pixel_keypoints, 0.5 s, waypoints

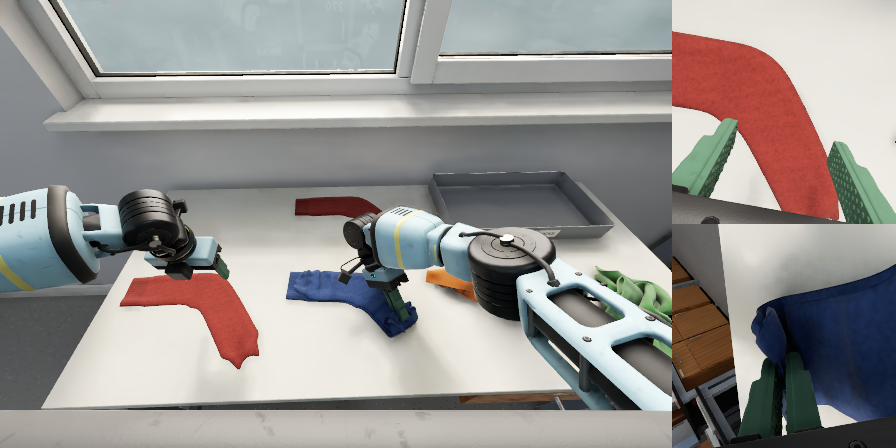R 148 204 608, 41 91 -1, -32 16 93, 5. L -280 106 577, 0 54 84, 100 0 0, 70. Base. Head 0 48. Camera 1379, 0 -67 -74

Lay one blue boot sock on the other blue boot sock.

R539556510563628515559626505 L343534500 B500500500 E500500
